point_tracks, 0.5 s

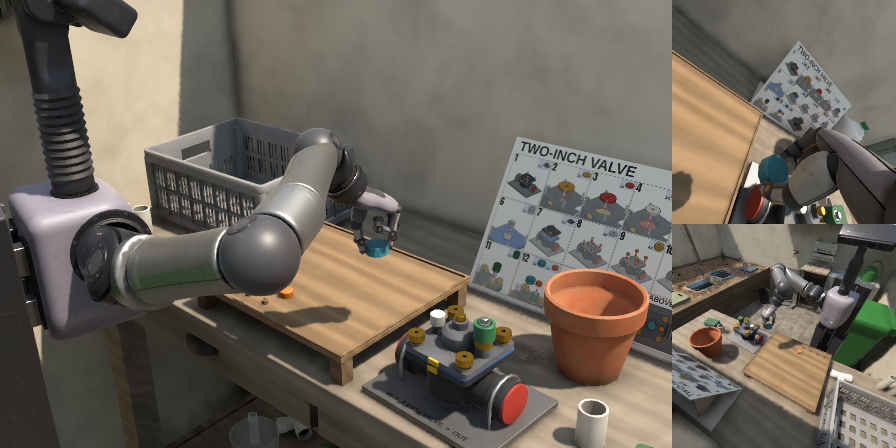R 65 32 1257, 4 90 43, 93 -19 32, 20, tips 14 17 104, 13 61 105, 6 37 53, -9 36 47. Base. Camera 768, -4 -91 -42
0: (375.0, 172.9, 1.205)
1: (364.7, 245.8, 1.251)
2: (387.5, 240.7, 1.264)
3: (0.014, 0.017, 0.104)
4: (0.013, 0.061, 0.105)
5: (0.006, 0.037, 0.053)
6: (-0.009, 0.036, 0.047)
base: (0.000, 0.000, 0.000)

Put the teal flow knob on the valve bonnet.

0: (433.0, 195.7, 1.121)
1: (424.5, 271.6, 1.169)
2: (440.0, 268.6, 1.175)
3: (0.016, 0.038, 0.099)
4: (0.015, 0.040, 0.099)
6: (-0.009, 0.036, 0.046)
